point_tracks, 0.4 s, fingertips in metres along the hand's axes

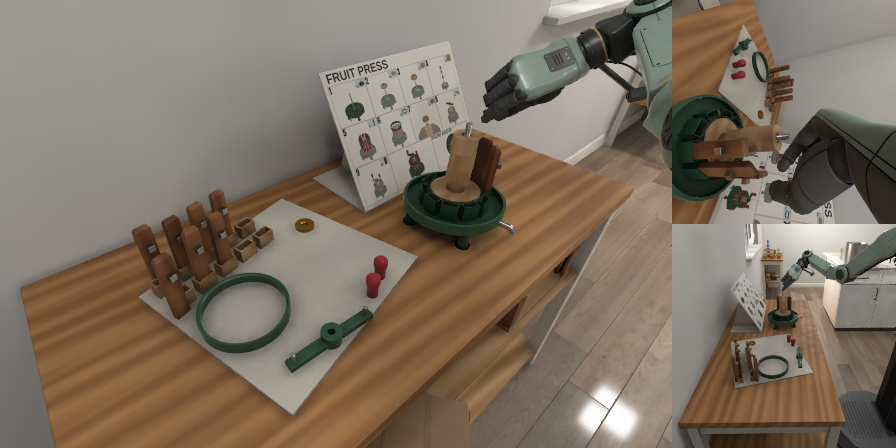R 313 -214 743, -34 28 90, -90 19 -40, 5, tips 19 39 148, 21 73 150, 8 53 89, -13 49 79. Base. Camera 518, -1 -79 -61
0: (545.8, 75.3, 0.635)
1: (498.8, 113.3, 0.748)
2: (489.6, 114.3, 0.738)
3 thumb: (0.019, 0.039, 0.148)
4 index: (0.021, 0.073, 0.150)
5 middle: (0.008, 0.053, 0.089)
6 ring: (-0.013, 0.049, 0.079)
base: (0.000, 0.000, 0.000)

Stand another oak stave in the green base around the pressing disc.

0: (491.8, 52.5, 0.622)
1: (463.4, 104.2, 0.731)
2: (449.6, 104.2, 0.723)
3 thumb: (0.019, 0.035, 0.148)
4 index: (0.020, 0.077, 0.150)
